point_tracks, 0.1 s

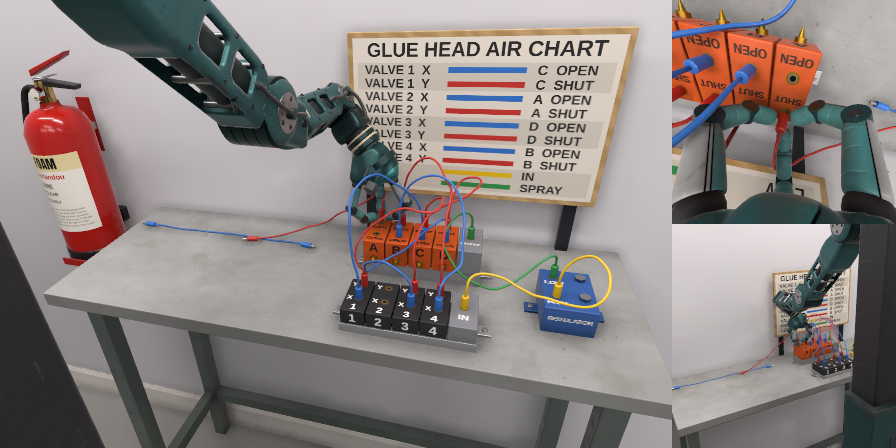R 92 -13 926, 18 83 53, -79 -20 57, 19, tips 0 -18 137, 15 9 136, -15 9 136. Base. Camera 534, -5 -87 -48
0: (372.4, 163.6, 0.862)
1: (388.8, 218.7, 0.915)
2: (372.2, 215.0, 0.937)
3: (0.000, -0.018, 0.137)
4: (0.015, 0.009, 0.136)
5: (-0.015, 0.009, 0.136)
base: (0.000, 0.000, 0.000)

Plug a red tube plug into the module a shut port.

0: (372.2, 163.7, 0.861)
1: (389.4, 219.0, 0.913)
2: (371.1, 214.9, 0.938)
3: (0.000, -0.020, 0.136)
4: (0.017, 0.010, 0.137)
5: (-0.018, 0.010, 0.137)
